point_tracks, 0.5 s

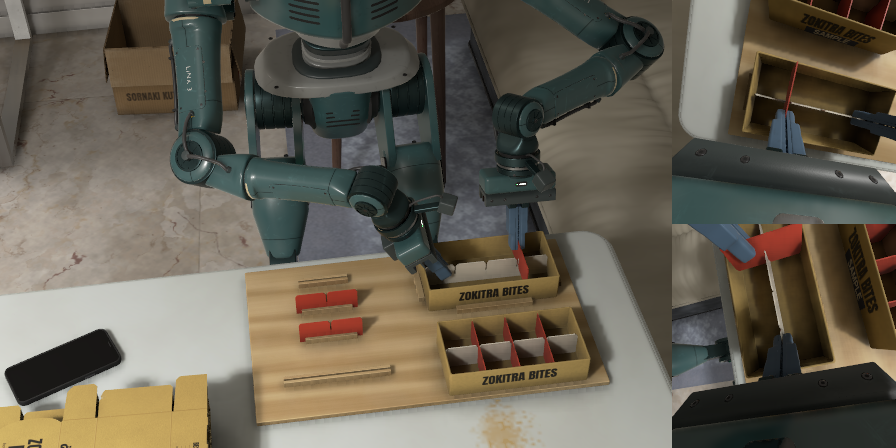R 168 72 1773, 55 58 61, 11 67 -73, 1. L 287 27 1782, 6 92 40, -99 10 -8, 0. Base. Camera 1301, -4 -74 -67
0: (402.6, 224.7, 1.700)
1: (440.0, 263.9, 1.781)
2: (442.3, 273.1, 1.765)
10: (516.3, 169.3, 1.734)
11: (509.5, 240.5, 1.781)
12: (522.0, 239.2, 1.783)
base: (0.000, 0.000, 0.000)

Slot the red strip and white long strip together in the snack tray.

0: (403.6, 225.3, 1.701)
1: (441.1, 264.6, 1.781)
2: (443.4, 273.4, 1.766)
10: (515.2, 173.0, 1.739)
11: (508.2, 243.8, 1.786)
12: (520.5, 242.6, 1.788)
